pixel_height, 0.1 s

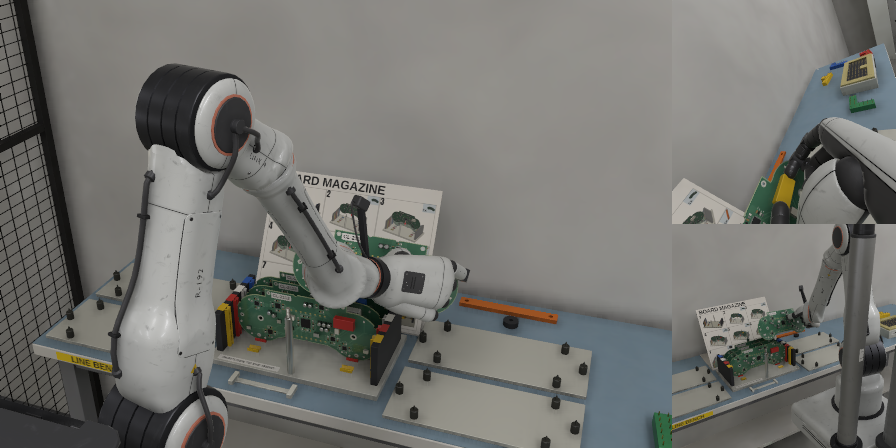R 148 701 1199, 10 45 89, 97 14 -17, 20, tips 23 37 154, 24 94 156, 9 64 89, -15 61 79, -31 59 72. Base. Camera 920, -1 45 89, 100 1 0

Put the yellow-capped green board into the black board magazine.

R400262230513507493485t502514495i502487495m500500500r500501500l501500500 B500500500
